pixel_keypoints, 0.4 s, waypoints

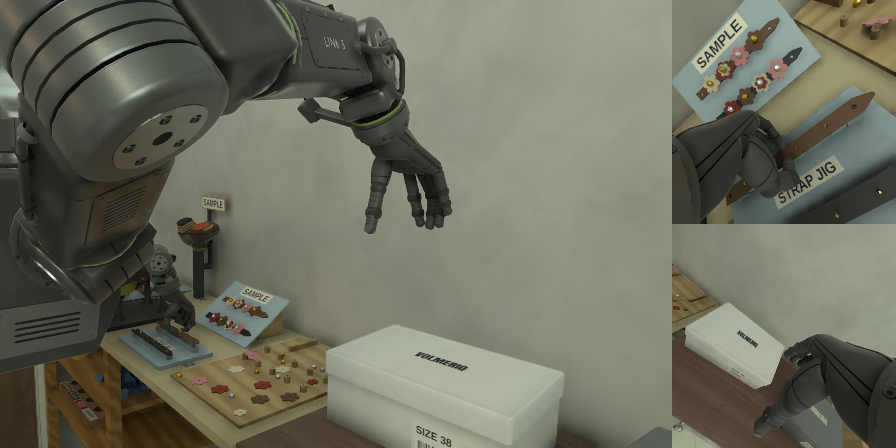R 76 -2 619, -3 99 13, 73 -7 68, 81, tips 13 -10 103, 18 89 104, 3 90 105, -11 90 102, -24 88 86. L -415 284 1327, -21 97 -12, -66 -23 -71, 6, tips 15 -25 91, 16 -50 91, 6 -37 56, -8 -35 50, -18 -34 45. Base. Camera 494, 2 -99 -13

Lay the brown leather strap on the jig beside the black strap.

R565347501 L352597500338663503343664499t500496499i500502499m500500502r500500500l500500500 B500500500
